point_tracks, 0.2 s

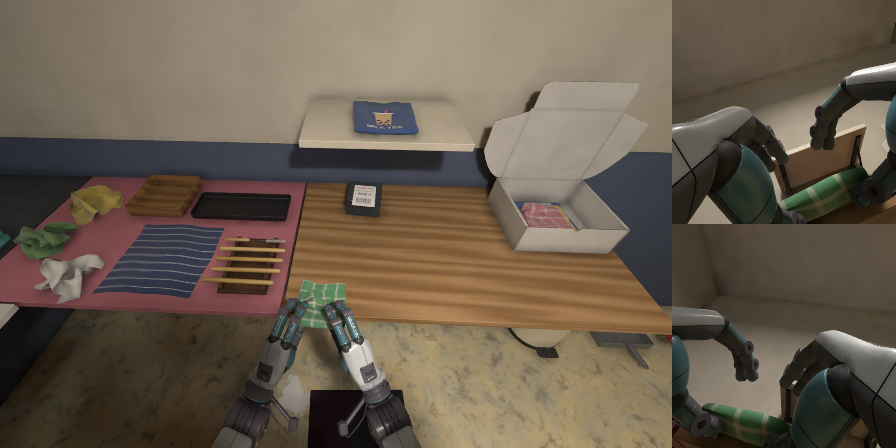R -6 238 748, -47 -56 68, -2 -76 -65, 65, tips 21 15 153, 30 101 154, 5 101 154. L -89 232 753, 40 -59 70, -3 76 65, 66, tips 21 -15 153, 30 -101 155, 6 -101 155. Base. Head 0 43. Camera 1504, 0 -73 -68
0: (357.7, 361.7, 0.666)
1: (333.0, 328.4, 0.776)
2: (332.0, 309.2, 0.720)
3: (0.021, 0.015, 0.153)
4: (0.030, 0.101, 0.154)
5: (0.005, 0.101, 0.154)
10: (273.3, 360.2, 0.668)
11: (300.1, 325.6, 0.781)
12: (298.5, 306.4, 0.725)
13: (0.021, -0.015, 0.153)
14: (0.030, -0.101, 0.155)
15: (0.006, -0.101, 0.155)
base: (0.000, 0.000, 0.000)
head: (-0.001, 0.752)

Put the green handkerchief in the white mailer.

0: (357.7, 361.3, 0.669)
1: (333.0, 327.4, 0.775)
2: (332.1, 309.9, 0.725)
3: (0.021, 0.021, 0.153)
4: (0.030, 0.096, 0.154)
5: (0.005, 0.097, 0.154)
10: (273.6, 359.8, 0.670)
11: (300.1, 324.6, 0.780)
12: (298.7, 307.1, 0.730)
13: (0.021, -0.021, 0.153)
14: (0.030, -0.097, 0.155)
15: (0.006, -0.097, 0.155)
head: (-0.003, 0.752)
